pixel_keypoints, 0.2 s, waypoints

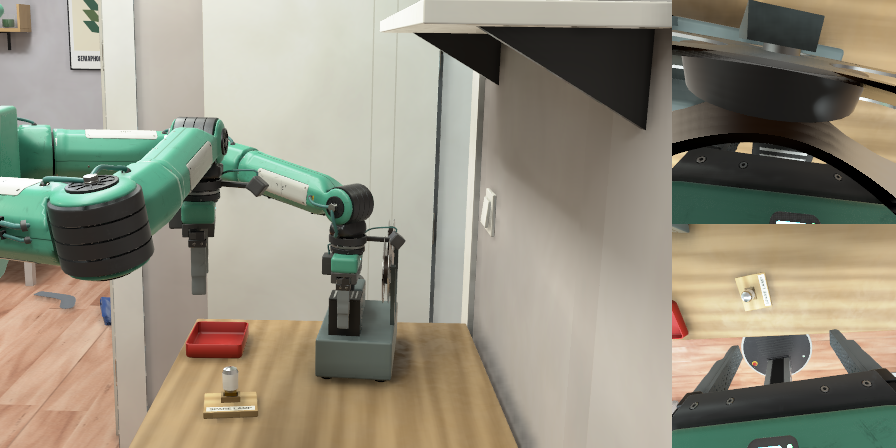R -209 80 1331, -2 98 21, 12 21 -97, 110. L 18 168 1610, -2 98 21, -12 21 -97, 83. Base. Camera 1414, 1 -98 -21

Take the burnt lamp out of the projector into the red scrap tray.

R363461500366559500363593500 L510539500507640512511624488 B500500500
